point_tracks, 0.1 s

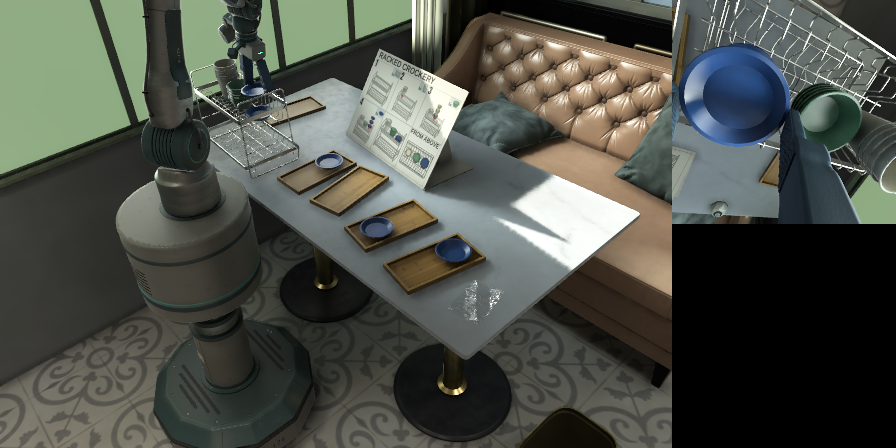R -264 -434 1750, -5 70 72, -69 -54 48, 87. Base. Camera 1717, -7 -78 -62
0: (246.5, 45.2, 1.664)
1: (259.9, 88.7, 1.725)
2: (238.3, 74.1, 1.776)
base: (0.000, 0.000, 0.000)

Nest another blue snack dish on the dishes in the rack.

0: (247.4, 53.8, 1.679)
1: (260.2, 96.2, 1.741)
2: (239.8, 82.3, 1.789)
